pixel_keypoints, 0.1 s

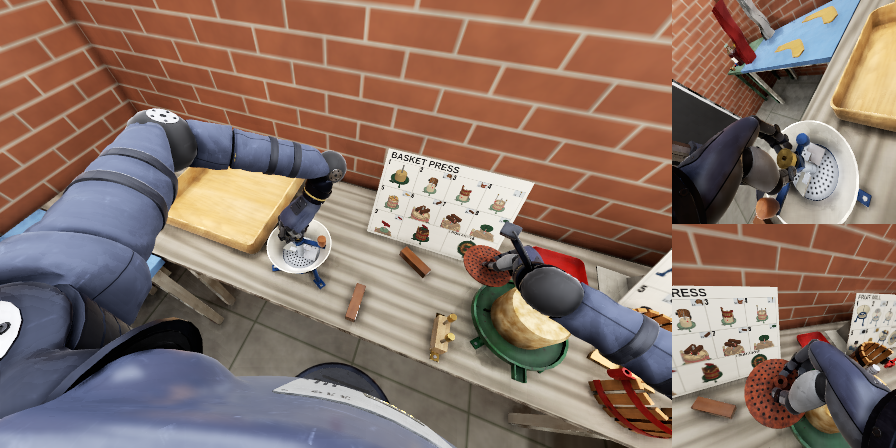R 372 91 602, -20 22 95, 88 -40 28, 7, tips 16 32 124, 15 62 125, 7 45 63, -10 43 56, -22 41 51. L -108 23 702, 0 58 82, 83 -46 33, 24, tips 15 -28 124, 24 -66 125, 5 -68 125, -10 -43 56, -22 -42 51. Base. Head 17 55. Camera 1543, 0 -57 -82

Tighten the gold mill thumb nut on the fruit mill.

R703548499651558501657553497t501511497i501488496m500500500r500500500l500500501 L455470495469504498452518494t500502500i499497500m499498500r500500500l500500500
